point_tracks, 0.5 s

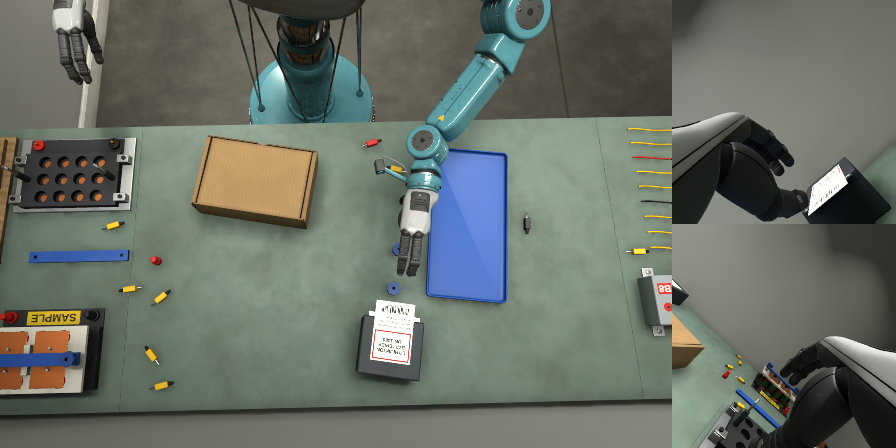R -478 -307 917, 5 75 66, 7 65 -76, 76, tips 15 1 124, 21 92 125, 4 92 125. L 127 72 877, -11 89 44, 9 -43 90, 30, tips 15 -24 125, 21 -70 126, 4 -69 125. Base. Camera 1007, 0 -24 -97
0: (63.9, 0.5, 0.838)
1: (98.0, 56.4, 0.953)
2: (81.9, 76.1, 0.880)
3: (0.015, 0.001, 0.124)
4: (0.021, 0.092, 0.125)
5: (0.004, 0.092, 0.125)
10: (414.7, 203.2, 0.825)
11: (402.4, 255.0, 0.900)
12: (403.4, 268.6, 0.855)
13: (0.015, -0.024, 0.125)
14: (0.021, -0.070, 0.126)
15: (0.004, -0.069, 0.125)
base: (0.000, 0.000, 0.000)

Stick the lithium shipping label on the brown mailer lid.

0: (63.9, 0.6, 0.838)
1: (98.0, 56.6, 0.953)
2: (82.0, 76.2, 0.881)
3: (0.015, 0.002, 0.124)
10: (406.7, 234.9, 0.868)
11: (395.9, 281.8, 0.943)
12: (396.7, 296.1, 0.899)
14: (0.021, -0.069, 0.125)
